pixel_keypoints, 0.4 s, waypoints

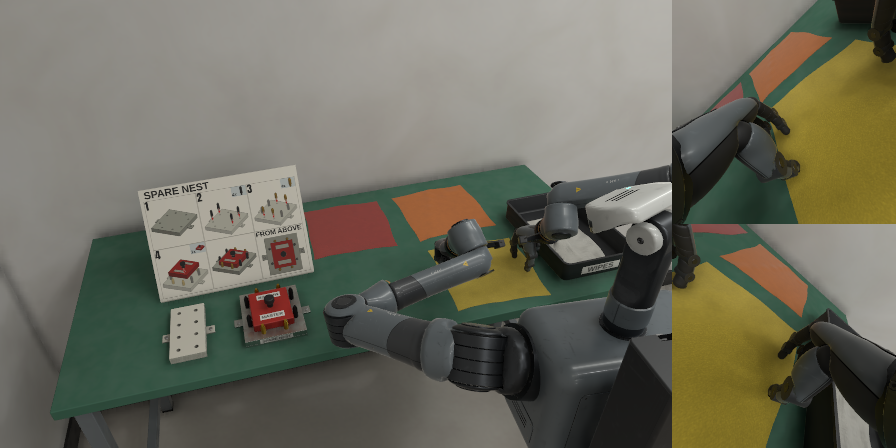R 510 97 1440, 6 82 58, -15 -56 81, 27, tips 17 16 123, 26 76 125, 6 44 75, -13 40 67. L 312 126 1420, 5 82 58, 17 56 -81, 27, tips 17 -17 123, 26 -76 125, 6 -44 75, -13 -40 67. Base. Camera 1778, -6 -82 -58

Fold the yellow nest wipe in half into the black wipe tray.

R691501503t500500500i500500500m500500501r500499500 L617518502616577505611564500t499500500i500499500m500500501r500500501 B500500500
